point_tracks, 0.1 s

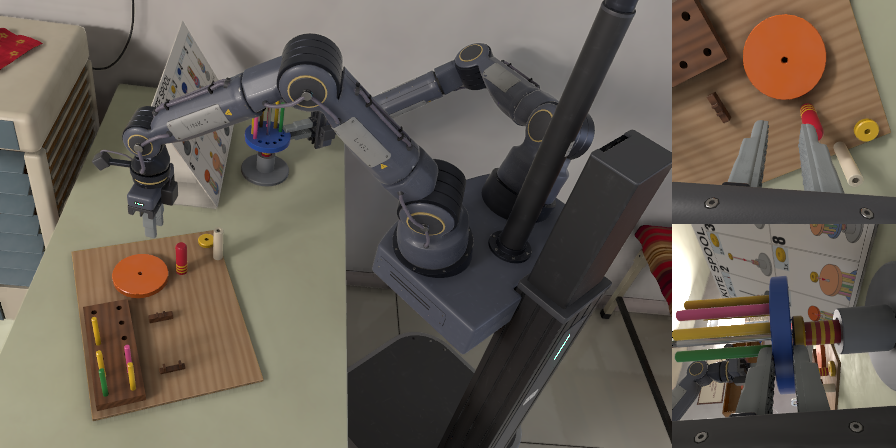R -119 -228 1657, -86 26 -44, -14 71 69, 14. L -350 3 1283, -14 71 69, 18 -67 72, 24. Base. Camera 1100, 14 -71 -69
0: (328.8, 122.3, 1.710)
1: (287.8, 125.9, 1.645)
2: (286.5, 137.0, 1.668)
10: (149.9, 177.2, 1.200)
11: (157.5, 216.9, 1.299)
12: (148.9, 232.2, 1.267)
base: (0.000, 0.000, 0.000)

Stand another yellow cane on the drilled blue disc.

0: (328.8, 122.4, 1.710)
1: (287.5, 128.1, 1.649)
2: (286.8, 134.7, 1.663)
10: (131.3, 199.4, 1.168)
11: (139.3, 238.1, 1.266)
12: (132.7, 254.8, 1.235)
